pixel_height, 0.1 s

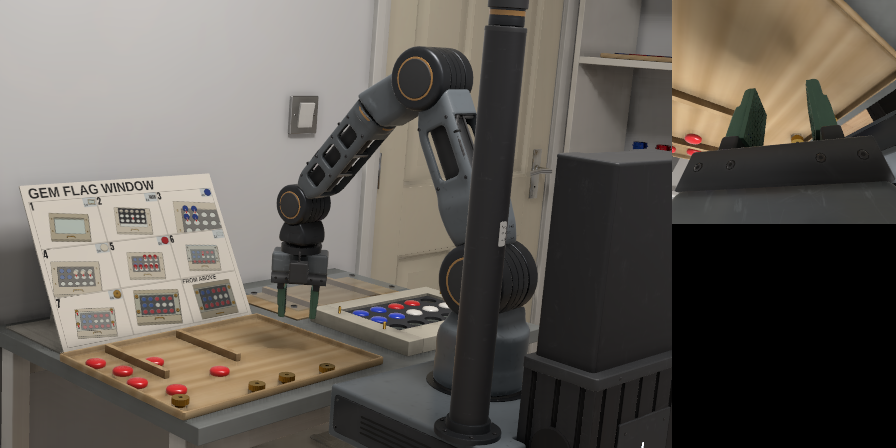R -35 480 1745, 0 100 0, 100 0 -3, 43. Base. Camera 561, 1 18 98, 100 -7 0

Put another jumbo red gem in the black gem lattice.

R272314081499485501500 B500500500
